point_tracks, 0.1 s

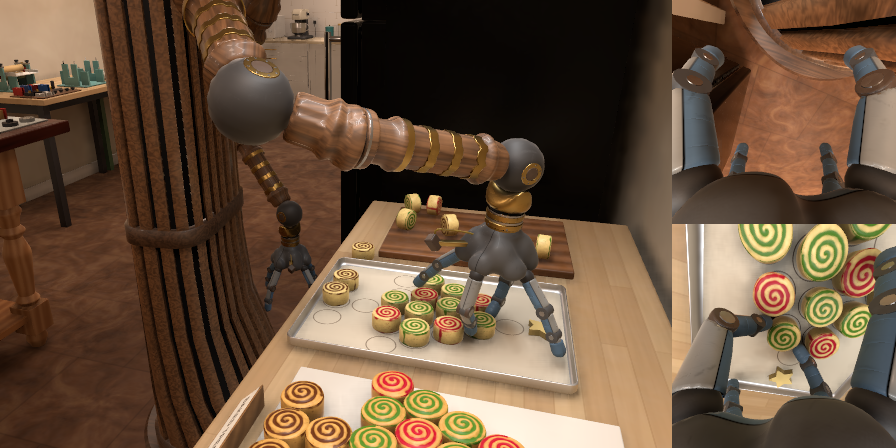R 256 163 989, -7 89 44, 68 -28 68, 50, tips 0 -36 179, 135 0 166, 0 34 179, -135 0 166. L -146 229 1870, 0 93 38, -63 29 -72, 195, tips 0 110 179, 110 0 179, 0 -110 179, -110 0 179. Base. Camera 1442, 0 -93 -38
0: (494.6, 256.3, 0.936)
1: (471.1, 324.1, 0.965)
2: (491.2, 308.2, 1.013)
3: (0.000, -0.036, 0.179)
4: (0.135, 0.000, 0.166)
5: (0.000, 0.034, 0.179)
6: (-0.135, 0.000, 0.166)
10: (290.0, 259.5, 1.824)
11: (267.6, 305.1, 1.792)
12: (312.6, 280.3, 1.947)
13: (0.000, 0.110, 0.179)
14: (0.110, 0.000, 0.179)
15: (0.000, -0.110, 0.179)
16: (-0.110, 0.000, 0.179)
base: (0.000, 0.000, 0.000)

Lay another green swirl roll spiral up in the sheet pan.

0: (499.2, 236.1, 0.935)
1: (475.6, 305.4, 0.961)
2: (496.2, 289.2, 1.013)
3: (0.000, -0.037, 0.179)
4: (0.138, 0.000, 0.164)
5: (0.000, 0.037, 0.179)
6: (-0.138, 0.000, 0.164)
10: (289.9, 259.5, 1.824)
11: (267.5, 305.1, 1.793)
12: (312.6, 280.3, 1.947)
